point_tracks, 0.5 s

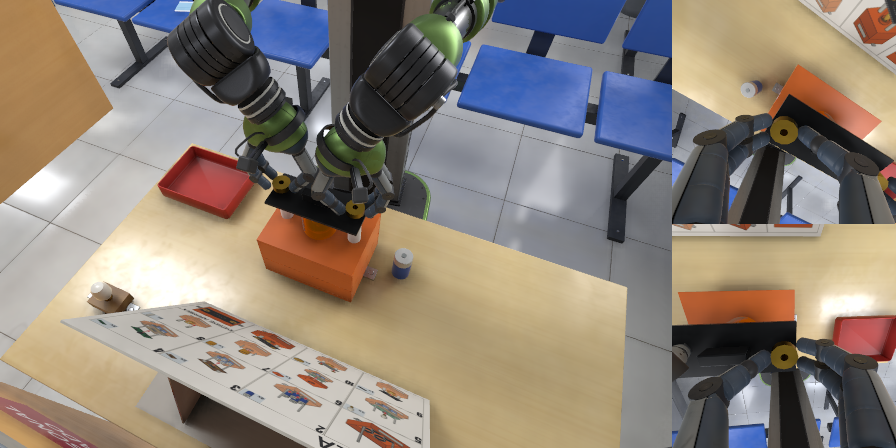R -87 -68 657, -4 54 84, -94 -31 15, 26, tips 0 -22 144, 12 22 145, -12 21 145. L 29 -28 627, 9 57 82, -99 9 5, 28, tips 0 23 145, 12 -21 146, -12 -23 147. Base. Camera 693, -2 -57 -82
0: (274.2, 124.3, 0.556)
1: (293.9, 184.4, 0.654)
2: (267.2, 176.0, 0.661)
3: (0.000, -0.022, 0.144)
4: (0.012, 0.022, 0.145)
5: (-0.012, 0.021, 0.145)
10: (349.2, 148.2, 0.529)
11: (338.3, 205.9, 0.628)
12: (369.9, 203.0, 0.626)
13: (0.000, 0.023, 0.145)
14: (0.012, -0.021, 0.146)
15: (-0.012, -0.023, 0.147)
base: (0.000, 0.000, 0.000)

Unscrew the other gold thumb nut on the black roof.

0: (270.7, 126.5, 0.554)
1: (283.9, 192.4, 0.644)
2: (277.5, 170.5, 0.667)
10: (351.7, 145.0, 0.531)
11: (342.6, 194.6, 0.639)
12: (364.3, 214.2, 0.614)
13: (0.000, 0.025, 0.145)
14: (0.012, -0.023, 0.146)
15: (-0.012, -0.024, 0.147)
